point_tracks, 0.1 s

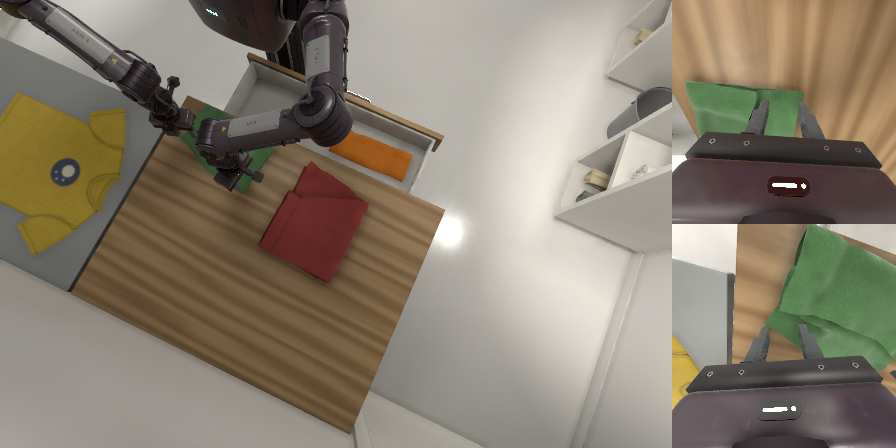R -457 -276 1187, -1 19 98, 100 9 -1, 42. L -281 -131 1162, -1 19 98, -51 84 -17, 42. Base. Camera 2011, 0 -19 -98
0: (168.1, 113.6, 1.069)
1: (174.4, 131.1, 1.187)
2: (194.5, 132.9, 1.186)
10: (230.1, 165.2, 1.044)
11: (234.6, 187.4, 1.156)
12: (246.2, 170.2, 1.167)
base: (0.000, 0.000, 0.000)

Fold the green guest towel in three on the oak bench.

0: (170.4, 116.8, 1.087)
1: (176.5, 133.3, 1.206)
2: (196.0, 136.5, 1.204)
10: (231.5, 167.6, 1.060)
11: (235.8, 189.4, 1.173)
12: (247.3, 172.4, 1.183)
